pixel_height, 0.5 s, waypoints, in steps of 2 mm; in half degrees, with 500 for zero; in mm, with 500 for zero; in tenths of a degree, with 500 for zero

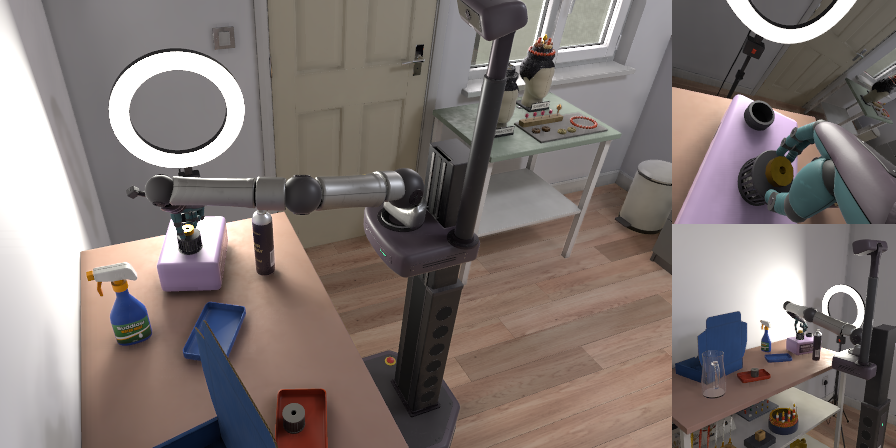R -408 943 1243, 0 100 0, 21 0 98, 43, tips 16 18 124, 24 76 126, 6 77 125, -10 42 57, -22 41 52. Base. Camera 2120, 1 59 81, 100 -2 0

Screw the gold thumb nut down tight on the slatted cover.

R187227590499387500505t500496500i500503500m500502500r500498508l500499506 B500500500
